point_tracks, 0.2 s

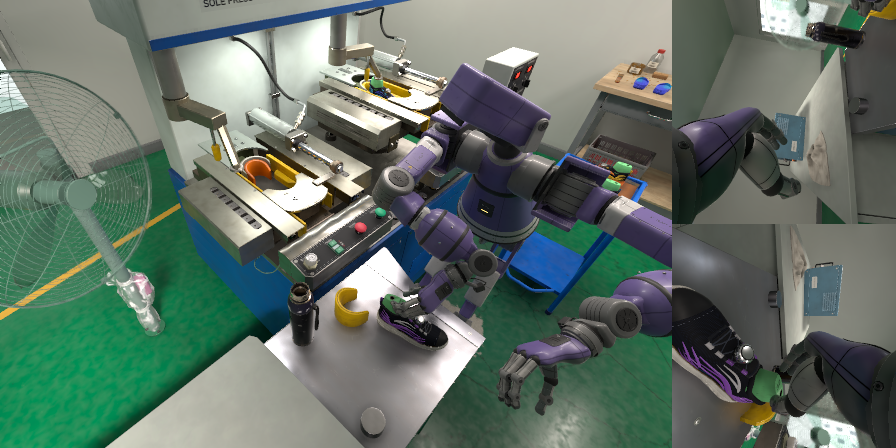R 182 208 924, -69 20 69, -48 59 -65, 41, tips 16 22 123, 21 76 125, 4 79 125, -12 80 122. L 334 316 611, -34 94 -8, 93 35 15, 57, tips 15 -11 124, 21 -83 126, 4 -83 125, -12 -83 122. Camera 887, 3 -73 -68
0: (443.2, 297.9, 0.841)
1: (406.6, 291.9, 0.944)
2: (398.6, 308.5, 0.904)
3: (0.016, 0.022, 0.123)
4: (0.021, 0.076, 0.125)
5: (0.004, 0.079, 0.125)
6: (-0.012, 0.080, 0.122)
10: (542.0, 335.1, 0.621)
11: (540.6, 405.7, 0.617)
12: (504.0, 393.9, 0.606)
13: (0.015, -0.011, 0.124)
14: (0.021, -0.083, 0.126)
15: (0.004, -0.083, 0.125)
16: (-0.012, -0.083, 0.122)

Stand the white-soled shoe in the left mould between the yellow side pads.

0: (441.0, 301.9, 0.853)
1: (405.6, 294.4, 0.959)
2: (396.5, 313.5, 0.914)
3: (0.015, 0.015, 0.124)
4: (0.021, 0.079, 0.125)
5: (0.004, 0.080, 0.125)
10: (542.0, 335.1, 0.621)
11: (540.6, 405.8, 0.617)
12: (503.8, 393.9, 0.606)
15: (0.004, -0.084, 0.125)
